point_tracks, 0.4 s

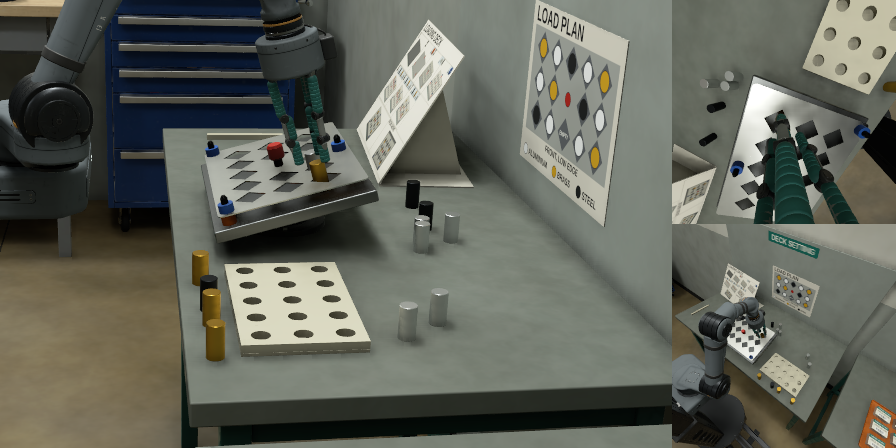R -37 -117 1823, 21 91 37, -28 41 -87, 36. Base. Camera 1483, 5 -94 -33
0: (295.9, 80.9, 1.779)
1: (317.4, 144.9, 1.847)
2: (307.1, 157.3, 1.798)
base: (0.000, 0.000, 0.000)

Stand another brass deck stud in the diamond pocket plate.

0: (280.5, 81.2, 1.695)
1: (300.0, 149.5, 1.763)
2: (288.3, 162.0, 1.713)
